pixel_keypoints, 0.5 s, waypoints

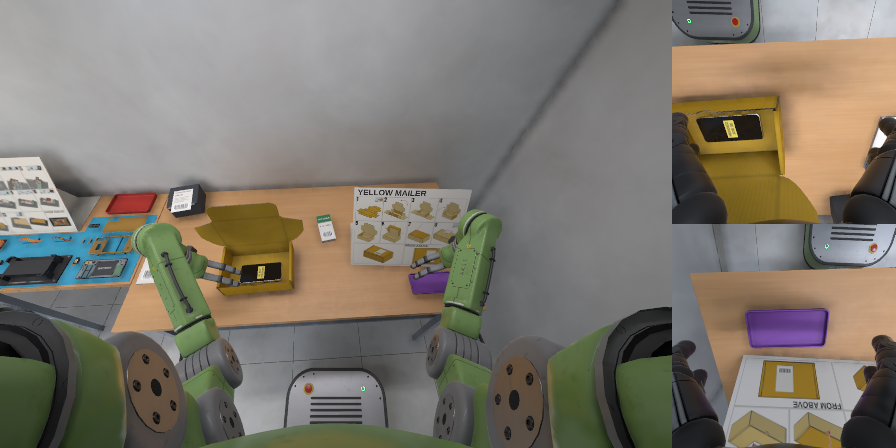R 351 155 819, 0 58 82, -100 5 -4, 126, tips 19 -97 130, 18 97 132, -18 97 132, -18 -96 132. L -401 172 774, 0 54 84, -100 0 0, 126, tips 19 101 127, 18 -102 129, -18 -101 129, -18 103 129. Base. Head 0 55. Camera 867, 0 -57 -82

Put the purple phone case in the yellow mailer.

R610557569617578561577582561t500501500i500501500m500500500r500499499 L351558499347581499394581500t500500500i500500500m500499499r500499500 B500500500
